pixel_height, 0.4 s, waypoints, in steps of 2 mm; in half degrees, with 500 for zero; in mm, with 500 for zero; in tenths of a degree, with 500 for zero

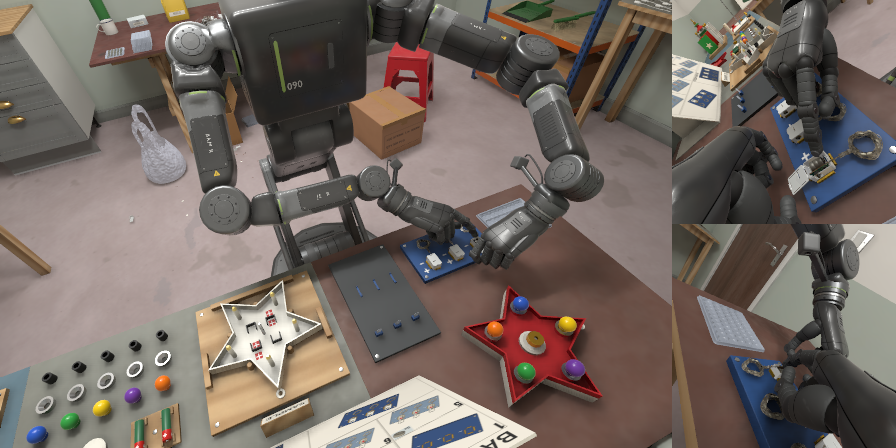R 204 622 504, 38 91 -16, 84 -41 -35, 0, tips 33 78 94, 28 110 121, 5 40 64, -10 38 59, -22 37 54. L 289 619 442, 0 100 0, 93 0 37, 17, tips 16 -24 106, 17 -70 107, 7 -43 75, -10 -41 66, -21 -39 60. Base. Camera 1420, -6 74 67, 100 8 0

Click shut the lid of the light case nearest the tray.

R447242394t500500500i500500500m500499500r500500500l500500500 L488262391500500500499t500501500i500500500m500499500r500500500l501500499 B500500500
